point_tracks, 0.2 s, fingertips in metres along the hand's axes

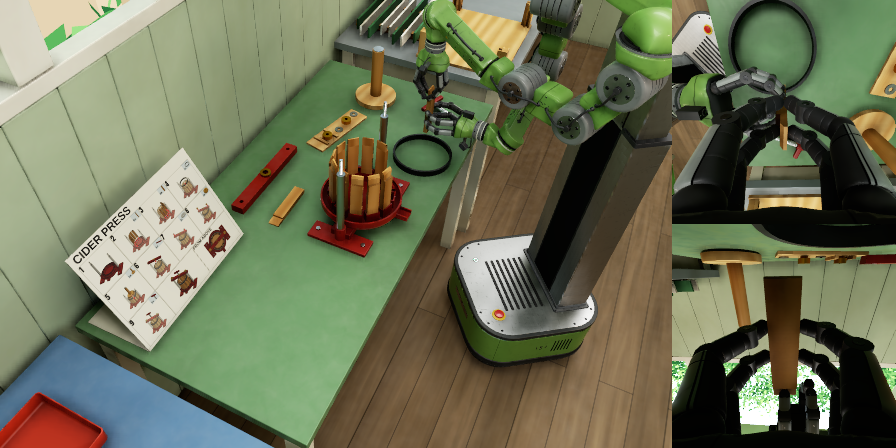R 304 -349 1844, -86 -37 35, -51 64 -58, 27, tips 18 -21 146, 18 22 146, -18 21 146, -18 -22 146. L 285 -401 1774, 0 68 73, -86 -37 35, 0, tips 18 7 147, 18 -8 147, -18 -11 147, -18 11 147. Base. Camera 1228, 0 -68 -73
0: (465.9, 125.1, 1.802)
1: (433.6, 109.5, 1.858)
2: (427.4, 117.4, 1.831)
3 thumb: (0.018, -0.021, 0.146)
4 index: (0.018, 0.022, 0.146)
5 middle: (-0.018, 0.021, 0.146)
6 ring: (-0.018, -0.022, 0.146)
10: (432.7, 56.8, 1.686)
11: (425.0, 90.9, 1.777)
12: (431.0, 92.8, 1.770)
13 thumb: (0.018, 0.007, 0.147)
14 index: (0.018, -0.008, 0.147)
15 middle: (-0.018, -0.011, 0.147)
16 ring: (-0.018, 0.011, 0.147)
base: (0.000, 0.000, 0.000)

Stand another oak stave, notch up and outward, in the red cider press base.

0: (465.9, 125.2, 1.802)
1: (432.6, 110.7, 1.853)
2: (428.4, 116.1, 1.835)
3 thumb: (0.018, -0.019, 0.145)
4 index: (0.018, 0.019, 0.145)
5 middle: (-0.018, 0.018, 0.145)
6 ring: (-0.018, -0.019, 0.145)
10: (432.7, 56.9, 1.687)
11: (425.0, 91.0, 1.778)
12: (431.0, 92.9, 1.771)
13 thumb: (0.018, 0.005, 0.146)
14 index: (0.018, -0.005, 0.146)
15 middle: (-0.018, -0.006, 0.145)
16 ring: (-0.018, 0.006, 0.145)
